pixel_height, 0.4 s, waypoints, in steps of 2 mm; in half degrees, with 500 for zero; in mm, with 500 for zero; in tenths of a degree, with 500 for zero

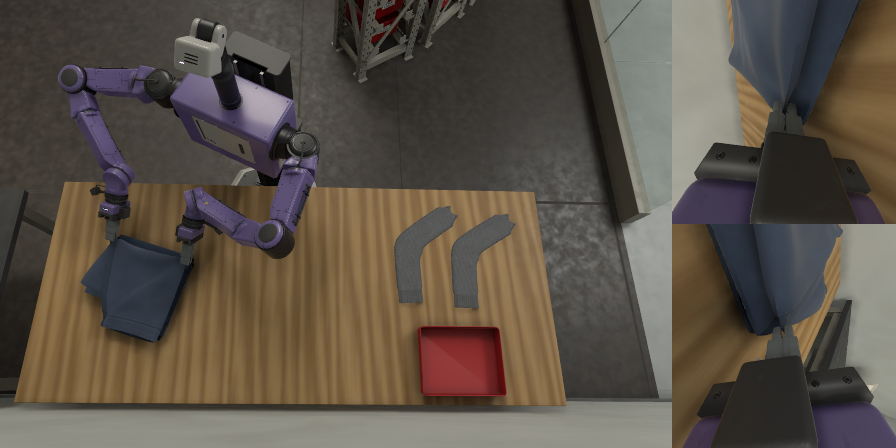R -700 1423 440, -24 57 -78, -17 -82 -55, 4. L -443 1422 361, -24 57 -78, 17 82 55, 6. Base. Camera 2274, 3 94 33, 100 -4 0

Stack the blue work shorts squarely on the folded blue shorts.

R110235426501500500510 L185259426500500500504 B500500500
